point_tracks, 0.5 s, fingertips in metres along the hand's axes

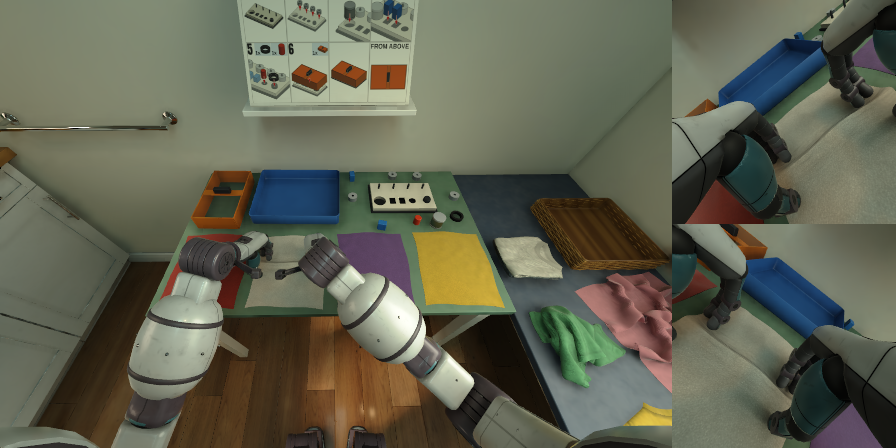R -62 128 754, 0 61 79, -12 -78 61, 36, tips 21 24 154, 30 80 155, 6 81 155. L -230 122 759, 1 61 79, -19 78 -60, 45, tips 21 -23 154, 30 -83 155, 5 -93 154. Base. Head 0 52. Camera 694, 0 -62 -79
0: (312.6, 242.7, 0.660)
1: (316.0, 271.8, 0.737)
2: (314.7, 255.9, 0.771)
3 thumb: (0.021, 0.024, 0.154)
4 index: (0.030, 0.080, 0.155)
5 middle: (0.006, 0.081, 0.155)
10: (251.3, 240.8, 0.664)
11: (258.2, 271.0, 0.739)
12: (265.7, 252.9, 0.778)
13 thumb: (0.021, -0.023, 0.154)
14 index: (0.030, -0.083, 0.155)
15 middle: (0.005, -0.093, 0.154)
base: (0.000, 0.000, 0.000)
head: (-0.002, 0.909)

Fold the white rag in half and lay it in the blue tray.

0: (312.8, 243.0, 0.663)
1: (316.0, 268.6, 0.748)
2: (315.2, 258.7, 0.769)
3 thumb: (0.021, 0.036, 0.153)
4 index: (0.030, 0.069, 0.155)
5 middle: (0.006, 0.072, 0.155)
10: (251.6, 241.5, 0.667)
11: (261.1, 264.9, 0.757)
12: (263.4, 259.4, 0.769)
13 thumb: (0.023, -0.056, 0.146)
14 index: (0.029, -0.064, 0.150)
15 middle: (0.006, -0.080, 0.152)
